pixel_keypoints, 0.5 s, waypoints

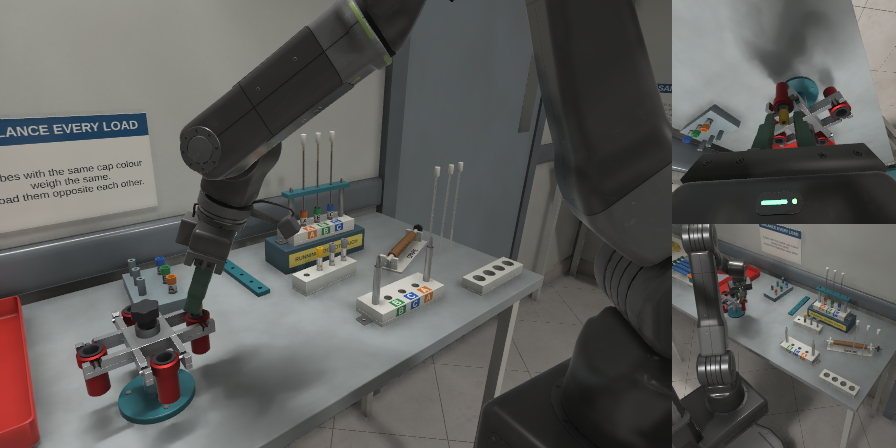R -193 101 579, -36 88 30, 9 36 -93, 27. Camera 443, 3 -93 -36

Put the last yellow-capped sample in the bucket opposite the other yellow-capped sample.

R407447541392545552379565557
